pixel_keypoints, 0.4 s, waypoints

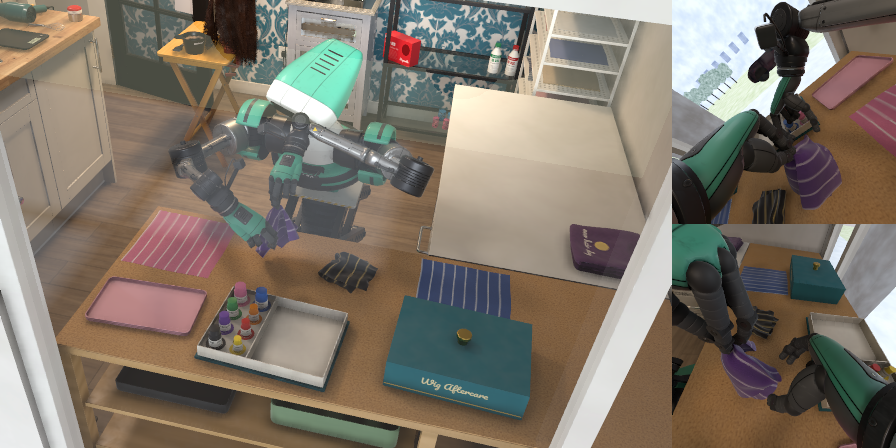R -200 32 1734, 11 48 87, 83 43 -34, 58, tips 15 10 124, 24 83 125, 6 83 125, -10 40 66, -21 39 60. L -159 -56 1752, -13 91 39, 25 -35 90, 0, tips 14 -41 125, 23 -45 124, 9 -53 127, -10 -43 56, -22 -42 51. Base. Camera 1993, 7 -80 -59

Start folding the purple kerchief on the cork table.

R421483524418506523443526521t500500500i500500500m500500500r500500500l501500499 L444404500t503478491i497506497m496513494r499500501l501501500 B500500500
